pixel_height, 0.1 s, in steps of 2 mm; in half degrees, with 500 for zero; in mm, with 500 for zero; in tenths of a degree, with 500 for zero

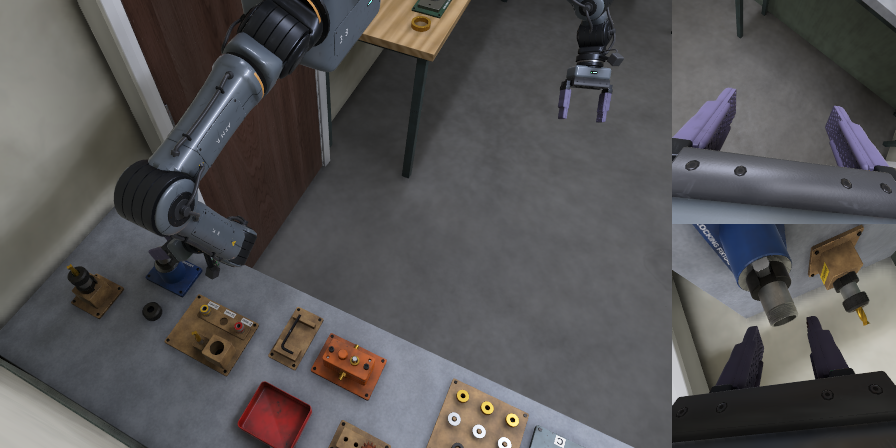R -442 1024 620, -77 59 22, -43 -24 -87, 47. L 621 955 962, -10 67 -74, -99 -12 2, 94. Base. Camera 2018, -2 83 55, 100 3 0

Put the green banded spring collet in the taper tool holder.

R166245497487511493500 L581115531 B500500500
